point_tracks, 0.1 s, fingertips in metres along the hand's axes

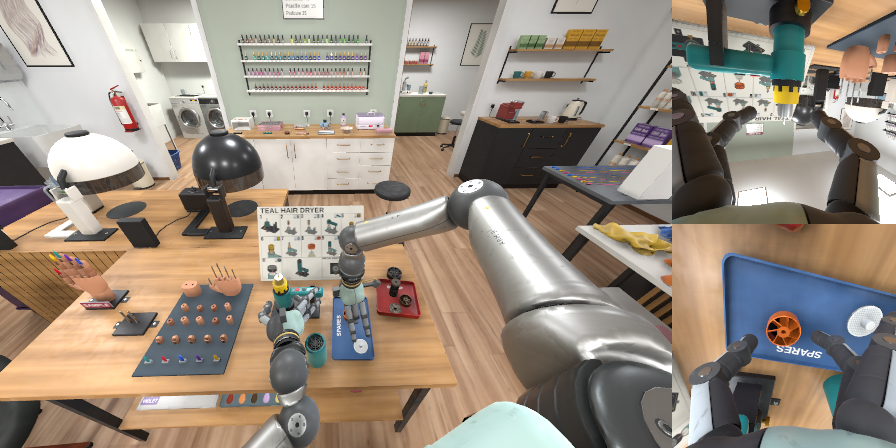R 47 292 764, 1 81 59, 29 56 -77, 60, tips 0 -40 145, 23 101 131, 0 38 147, -23 102 129. L -155 231 659, -27 -26 93, -96 16 -24, 61, tips 0 40 145, 23 -101 131, 0 -39 147, -23 -101 131. Base. Head -24 36. Camera 734, 0 -80 -59
0: (349.8, 286.1, 0.693)
1: (345.0, 298.9, 0.795)
2: (352.9, 319.2, 0.733)
3 thumb: (0.000, -0.040, 0.145)
4 index: (0.023, 0.101, 0.131)
5 middle: (0.000, 0.038, 0.147)
6 ring: (-0.023, 0.102, 0.129)
10: (284.9, 330.1, 0.548)
11: (268.1, 304.7, 0.650)
12: (296.1, 298.1, 0.669)
13 thumb: (0.000, 0.040, 0.145)
14 index: (0.023, -0.101, 0.131)
15 middle: (0.000, -0.039, 0.147)
16 ring: (-0.023, -0.101, 0.131)
base: (0.000, 0.000, 0.000)
head: (-0.413, 0.633)

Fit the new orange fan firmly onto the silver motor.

0: (349.8, 289.0, 0.701)
1: (345.1, 301.3, 0.803)
2: (352.8, 321.5, 0.741)
4 index: (0.023, 0.103, 0.128)
10: (284.9, 330.1, 0.548)
11: (268.0, 304.7, 0.650)
12: (296.1, 298.1, 0.669)
14 index: (0.023, -0.103, 0.128)
16 ring: (-0.023, -0.103, 0.129)
head: (-0.410, 0.633)
